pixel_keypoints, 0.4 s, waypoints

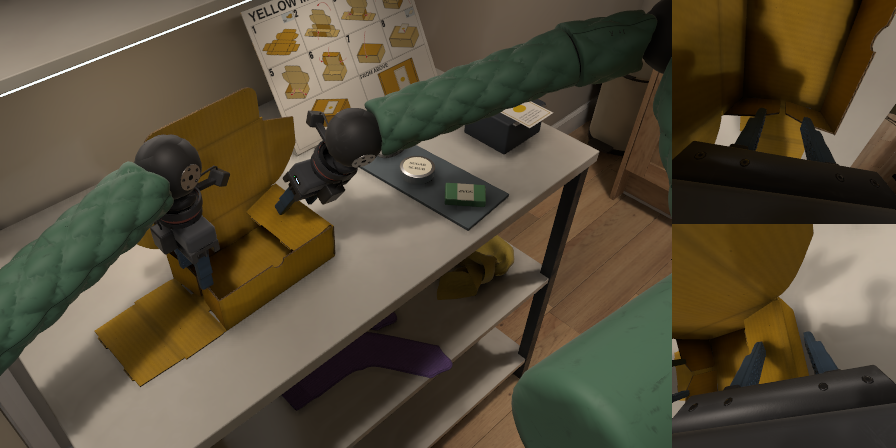R -69 -39 1145, -46 44 77, 74 -29 61, 54. L -221 72 1032, 3 72 70, 66 51 -55, 49. Camera 841, -3 -72 -69

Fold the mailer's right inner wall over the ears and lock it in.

R480453509444500529474471515 L347492509373594506349556509
